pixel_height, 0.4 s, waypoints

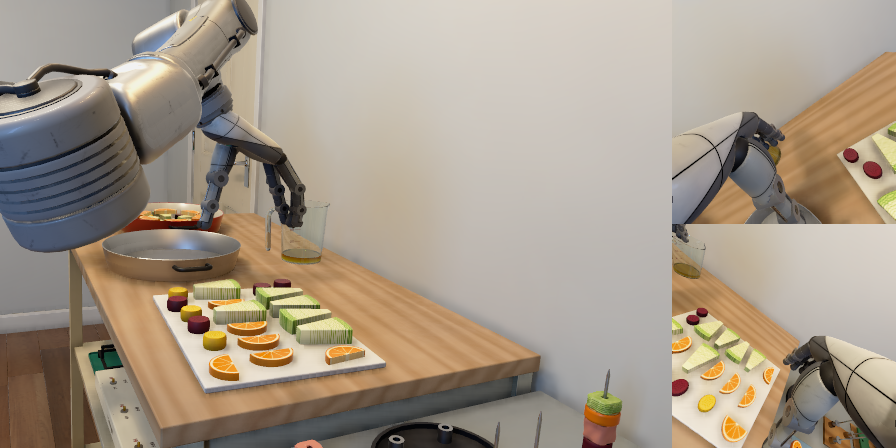R -111 154 815, 0 100 0, 87 0 49, 104, tips 9 -10 133, 25 112 135, 7 113 135, -11 113 131. L -177 165 1277, 0 100 0, -87 0 -49, 104, tips 9 10 133, 25 -112 135, 7 -113 135, -11 -113 131. Base. Camera 385, 1 19 98, 100 -7 0

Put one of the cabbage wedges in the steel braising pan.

R246216231 L246181220500500500476i493500500m499561467r499562478 B500500500
